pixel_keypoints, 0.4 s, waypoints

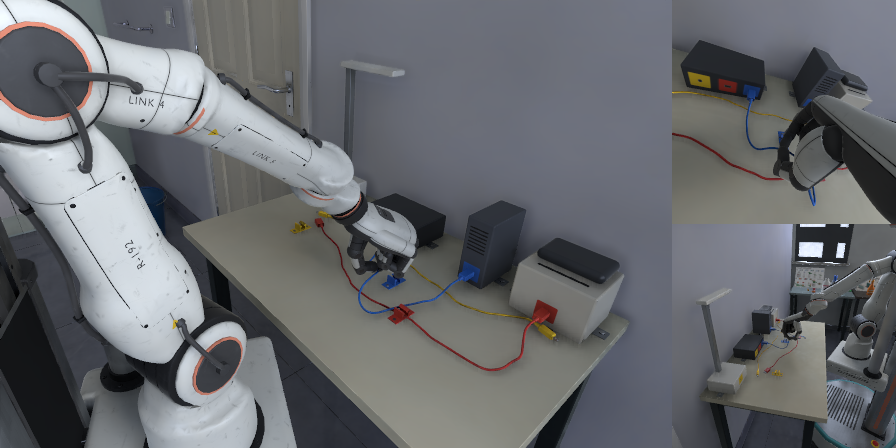R 85 99 864, -6 79 61, 97 -9 22, 0, tips 25 56 155, 27 74 157, 9 64 89, -14 61 80, -31 60 72. Base. Camera 530, 2 -88 -48

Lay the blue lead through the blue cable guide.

R563503500549576491559572498t501508496i501491495m500500500r500500499l501499500 B500500500
